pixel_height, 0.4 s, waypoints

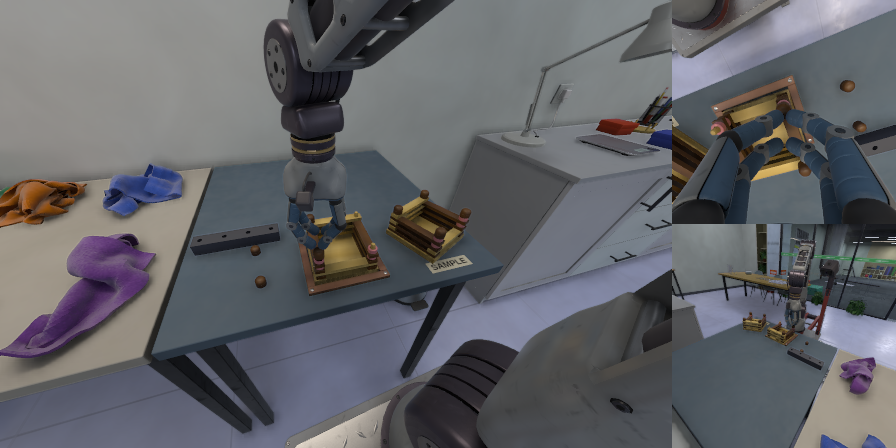R -31 270 304, 0 100 0, -100 0 6, 2, tips 18 -7 147, 18 10 147, -18 9 147, -18 -9 147. Base. Head -20 39. Camera 375, 0 63 78, 100 0 0

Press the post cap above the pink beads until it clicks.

R318236101500500500498t500514494i500481491m500481491r500519491
